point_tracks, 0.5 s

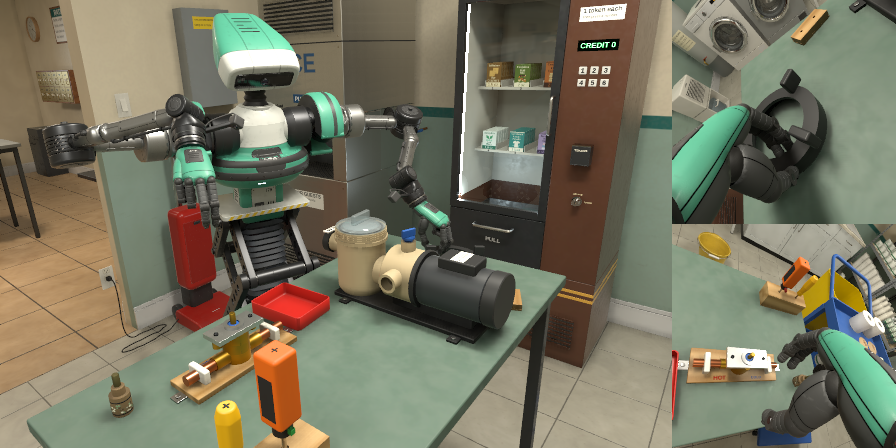R -256 -18 958, 3 94 33, 34 30 -89, 59, tips 15 10 124, 24 84 126, 6 84 125, -10 40 66, -22 39 60. L 280 73 1369, 3 94 33, -85 -15 50, 16, tips 15 -32 123, 23 -63 125, 6 -63 124, -10 -41 57, -22 -41 52. Base. Camera 573, -4 -94 -33
0: (200.2, 155.0, 0.918)
1: (205.5, 208.7, 0.993)
2: (209.4, 220.1, 0.923)
3: (0.015, 0.010, 0.124)
4: (0.024, 0.084, 0.126)
5: (0.006, 0.084, 0.125)
6: (-0.010, 0.040, 0.066)
7: (-0.022, 0.039, 0.060)
10: (433.9, 208.5, 1.329)
11: (426.5, 247.2, 1.378)
12: (438.6, 249.4, 1.360)
13: (0.015, -0.032, 0.123)
14: (0.023, -0.063, 0.125)
15: (0.006, -0.063, 0.124)
16: (-0.010, -0.041, 0.057)
17: (-0.022, -0.041, 0.052)
base: (0.000, 0.000, 0.000)

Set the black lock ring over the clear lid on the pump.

0: (200.0, 154.9, 0.918)
1: (205.3, 208.7, 0.993)
2: (209.2, 220.1, 0.923)
7: (-0.021, 0.039, 0.059)
10: (416.8, 180.2, 1.279)
11: (413.5, 222.2, 1.322)
12: (420.7, 223.1, 1.311)
13: (0.018, -0.052, 0.116)
14: (0.022, -0.051, 0.121)
15: (0.006, -0.053, 0.121)
16: (-0.011, -0.042, 0.056)
17: (-0.021, -0.041, 0.051)
